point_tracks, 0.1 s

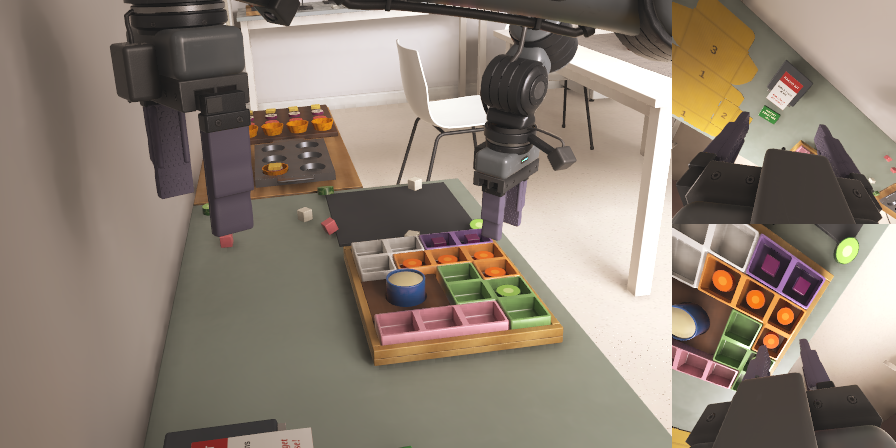R 243 -1 980, 4 87 49, 68 -38 62, 44. L -101 -21 499, 4 93 36, -56 -28 78, 94. Base. Camera 517, -7 -91 -41
0: (507.8, 145.9, 0.921)
1: (489.2, 230.4, 0.960)
2: (512.2, 213.9, 1.000)
10: (180.1, 28.6, 0.455)
11: (171.2, 178.2, 0.543)
12: (233.5, 216.2, 0.454)
base: (0.000, 0.000, 0.000)

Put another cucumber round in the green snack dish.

0: (502.7, 136.7, 0.963)
1: (481.8, 215.8, 1.010)
2: (506.3, 200.3, 1.046)
10: (180.0, 28.6, 0.455)
11: (171.1, 178.3, 0.543)
12: (233.4, 216.2, 0.454)
